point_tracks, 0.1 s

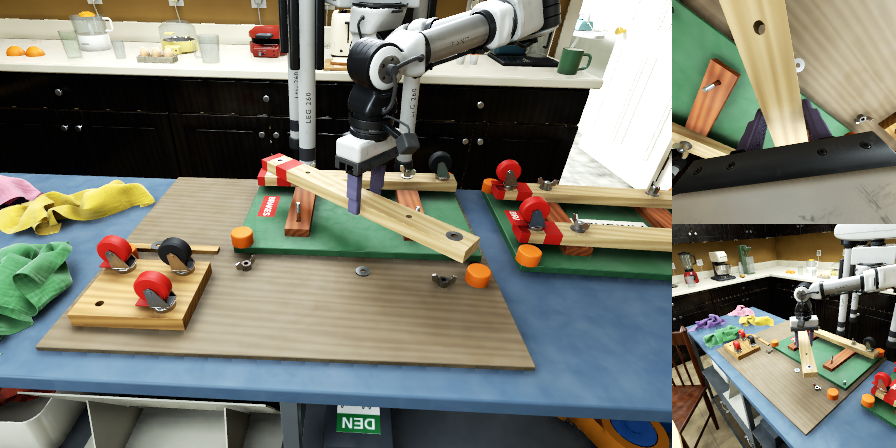R 50 -41 692, -3 84 54, -67 39 -64, 48. Base. Camera 1263, 2 -84 -54
0: (369.0, 133.0, 0.627)
1: (375.5, 193.0, 0.714)
2: (351.3, 206.6, 0.671)
base: (0.000, 0.000, 0.000)

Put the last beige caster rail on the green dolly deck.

0: (373.3, 126.1, 0.649)
1: (372.6, 184.5, 0.737)
2: (362.1, 198.2, 0.692)
